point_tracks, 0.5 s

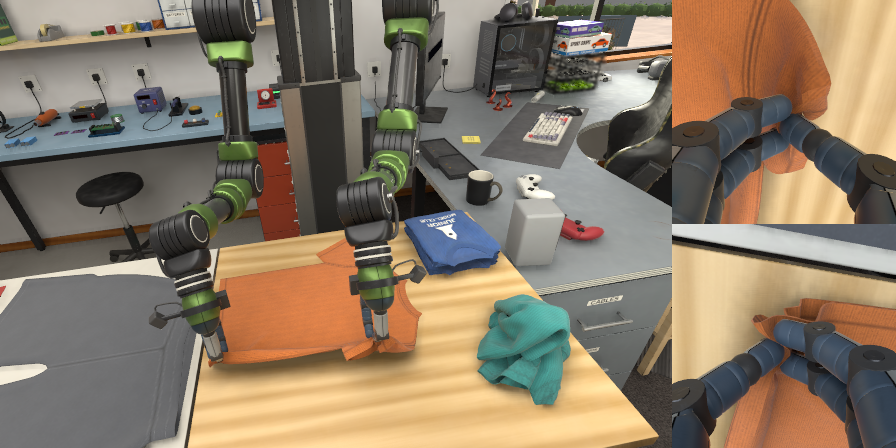R -223 240 732, 7 83 55, -40 -48 78, 0, tips 0 -9 145, 12 3 146, -12 4 147. L 72 190 687, 7 84 55, 15 53 -83, 0, tips 0 6 145, 12 -4 147, -12 -3 147. Base. Camera 632, -7 -83 -55
0: (200.1, 304.6, 0.666)
1: (217.3, 354.3, 0.724)
2: (215.6, 346.5, 0.740)
3: (0.000, -0.009, 0.145)
4: (0.012, 0.003, 0.146)
5: (-0.012, 0.004, 0.147)
10: (374.5, 279.2, 0.622)
11: (376.8, 334.9, 0.679)
12: (374.1, 326.3, 0.696)
13: (0.000, 0.006, 0.145)
14: (0.012, -0.004, 0.147)
15: (-0.012, -0.003, 0.147)
base: (0.000, 0.000, 0.000)

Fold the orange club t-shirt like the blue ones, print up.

0: (200.5, 297.5, 0.674)
1: (217.6, 347.2, 0.732)
2: (215.9, 339.6, 0.748)
3: (0.000, 0.017, 0.130)
4: (0.012, -0.018, 0.135)
5: (-0.012, -0.018, 0.135)
10: (368.5, 253.2, 0.647)
11: (371.2, 308.9, 0.704)
12: (368.8, 301.2, 0.721)
13: (0.000, -0.019, 0.129)
14: (0.012, 0.018, 0.135)
15: (-0.012, 0.019, 0.135)
